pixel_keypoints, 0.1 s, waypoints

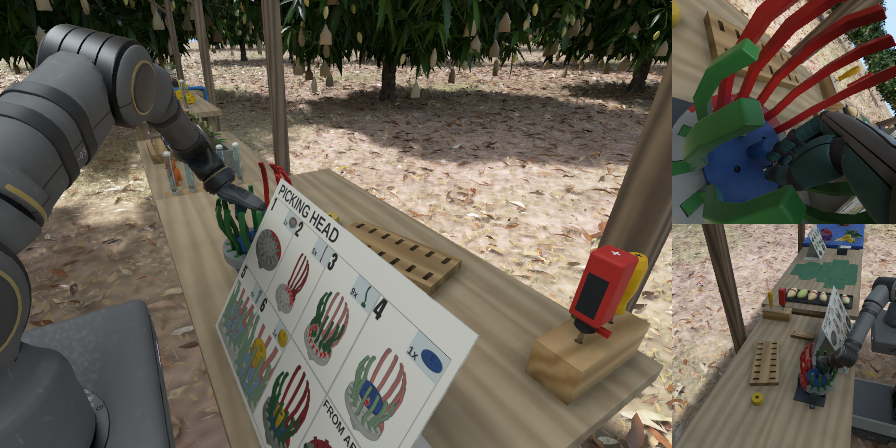R -174 24 759, -1 92 38, 99 7 -15, 4, tips 13 30 105, 21 45 106, 6 49 105. Base. Camera 479, 0 -89 -46

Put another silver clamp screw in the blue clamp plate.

R413435503413518502421519503t500502499i500499500m500499500 B500500500
